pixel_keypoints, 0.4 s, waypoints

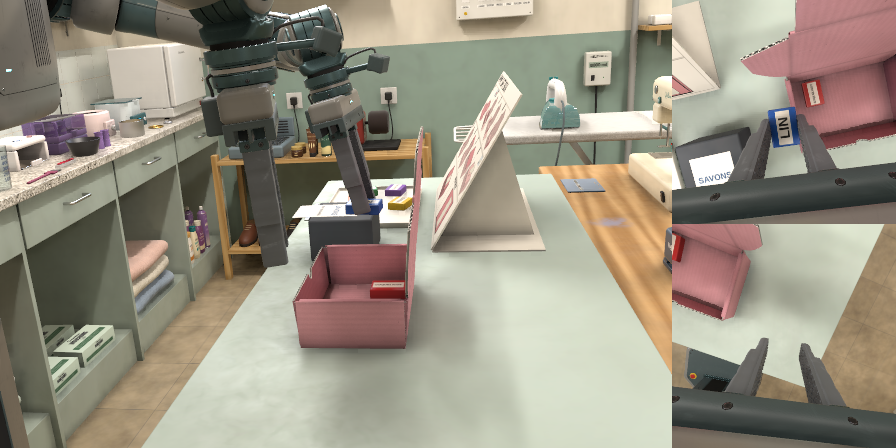R -63 22 714, 14 95 29, 6 28 -96, 45. L 43 -34 1061, 29 93 23, -24 30 -92, 37. Base. Camera 406, -7 -95 -29

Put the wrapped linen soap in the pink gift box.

R418359501 L516419389538550394543533390 B500499500
